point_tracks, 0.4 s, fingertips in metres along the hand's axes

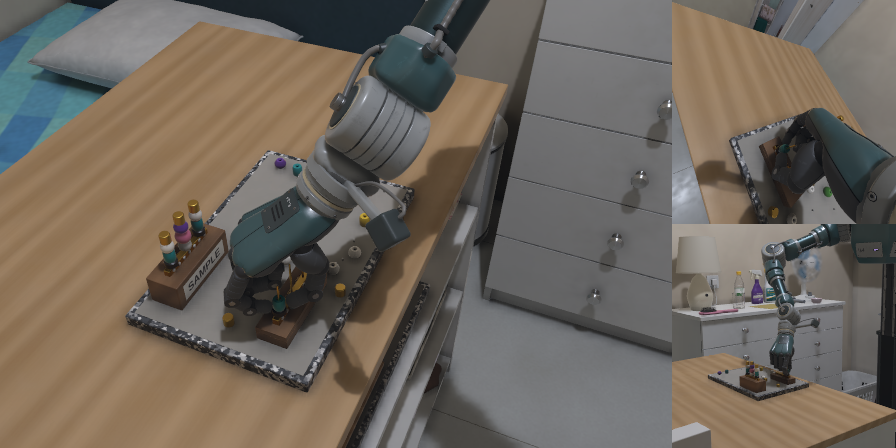R -60 87 681, 1 74 68, -97 16 -16, 6, tips 18 31 107, 19 60 108, 6 43 69, -10 41 62, -21 40 56. Base. Camera 571, -1 -73 -68
0: (267.6, 221.6, 0.600)
1: (289.1, 304.9, 0.683)
2: (264.5, 309.5, 0.679)
3 thumb: (0.018, 0.031, 0.107)
4 index: (0.019, 0.060, 0.108)
5 middle: (0.006, 0.043, 0.069)
6 ring: (-0.010, 0.041, 0.062)
7 little: (-0.021, 0.040, 0.056)
base: (0.000, 0.000, 0.000)

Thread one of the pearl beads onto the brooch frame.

0: (278.0, 174.9, 0.590)
1: (304.0, 271.2, 0.667)
2: (265.6, 274.4, 0.663)
3 thumb: (0.017, 0.023, 0.107)
4 index: (0.017, 0.070, 0.108)
5 middle: (0.006, 0.043, 0.073)
6 ring: (-0.010, 0.041, 0.065)
7 little: (-0.021, 0.040, 0.057)
